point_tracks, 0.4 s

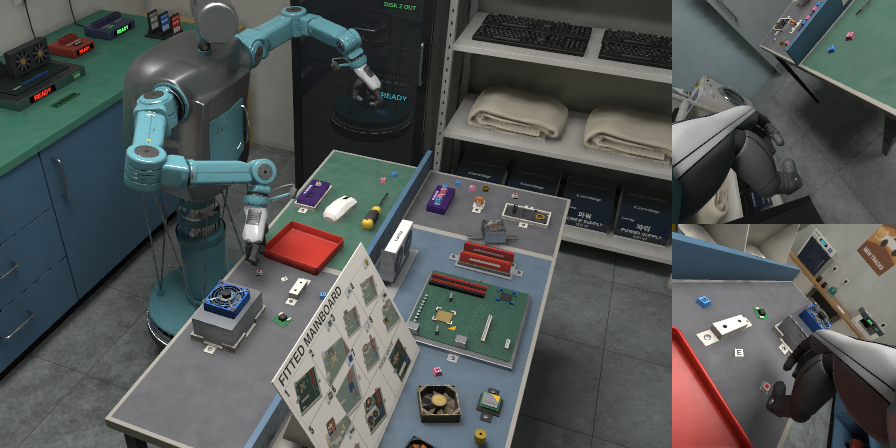R -197 90 1765, 0 82 58, -20 56 -80, 11, tips 18 28 106, 18 66 108, 6 44 74. L 102 -410 2378, -13 72 68, -90 -38 24, 14, tips 17 -27 107, 17 -68 108, 6 -44 74. Base. Camera 1987, 1 -82 -58
0: (254.6, 219.8, 1.696)
1: (259.3, 254.7, 1.778)
2: (255.7, 262.2, 1.753)
3: (0.018, 0.028, 0.106)
4: (0.018, 0.066, 0.108)
5: (0.006, 0.044, 0.074)
10: (370.5, 72.8, 2.297)
11: (360.4, 101.7, 2.382)
12: (369.3, 105.0, 2.374)
13: (0.017, -0.027, 0.107)
14: (0.017, -0.068, 0.108)
15: (0.006, -0.044, 0.074)
base: (0.000, 0.000, 0.000)

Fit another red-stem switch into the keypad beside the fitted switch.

0: (254.6, 219.9, 1.696)
1: (259.3, 254.9, 1.778)
2: (255.8, 262.2, 1.753)
3: (0.018, 0.029, 0.106)
4: (0.018, 0.065, 0.107)
10: (361.9, 78.7, 2.264)
11: (354.2, 109.9, 2.343)
12: (363.4, 112.4, 2.334)
14: (0.017, -0.067, 0.108)
